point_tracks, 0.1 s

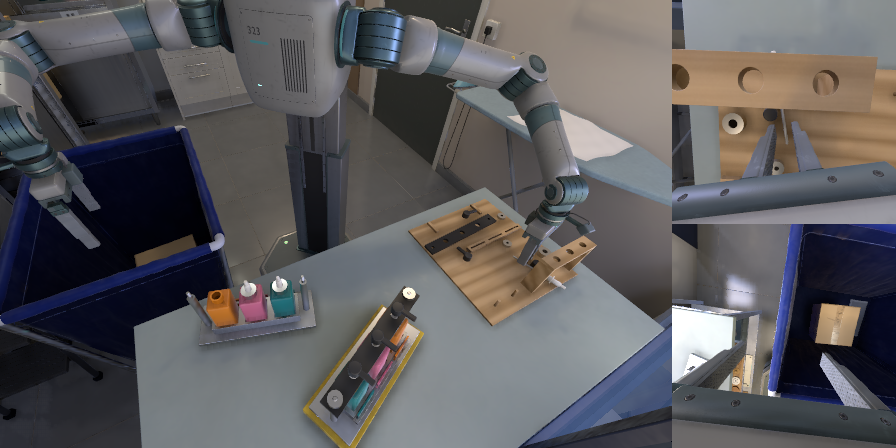R -602 -2 747, -1 67 74, -46 -66 59, 128. L 586 104 934, 5 72 69, -79 45 -42, 27. Base. Camera 789, 1 -67 -74
0: (59.0, 185.2, 0.658)
1: (90.8, 243.3, 0.704)
2: (91.6, 203.6, 0.791)
10: (541.1, 229.1, 0.851)
11: (520.6, 260.5, 0.924)
12: (528.6, 252.9, 0.944)
base: (0.000, 0.000, 0.000)

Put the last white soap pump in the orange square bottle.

0: (59.0, 185.1, 0.658)
1: (90.8, 243.2, 0.704)
2: (91.6, 203.5, 0.791)
10: (538.5, 231.9, 0.860)
11: (518.5, 262.9, 0.933)
12: (526.5, 255.4, 0.953)
